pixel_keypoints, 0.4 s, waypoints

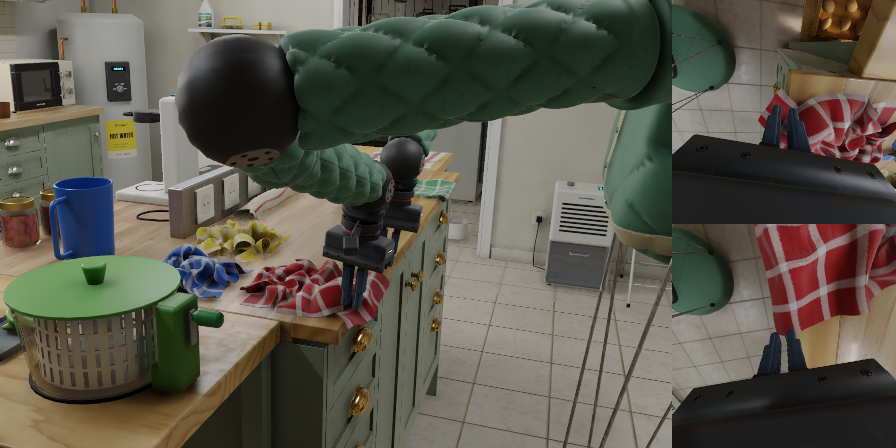R 102 72 1360, -14 95 28, -97 -19 18, 10. L 28 131 1154, -11 93 35, -89 -25 38, 10. Base. Camera 1400, 2 -96 -28

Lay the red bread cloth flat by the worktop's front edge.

R580458511567543509549533504 L538519461510597480528616473 B500500500
